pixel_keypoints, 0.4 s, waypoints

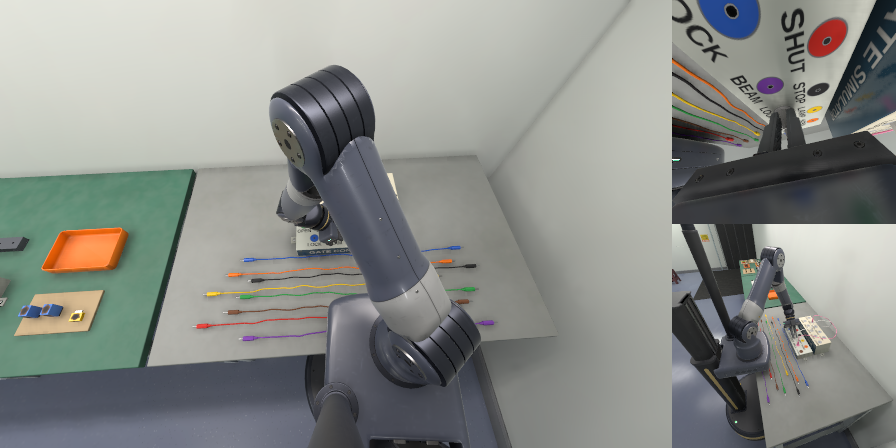R 46 27 762, 66 31 69, -10 -86 49, 11. Base. Camera 739, 0 -50 -87

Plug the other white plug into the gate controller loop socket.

R487496513515519515514510508 B500500500
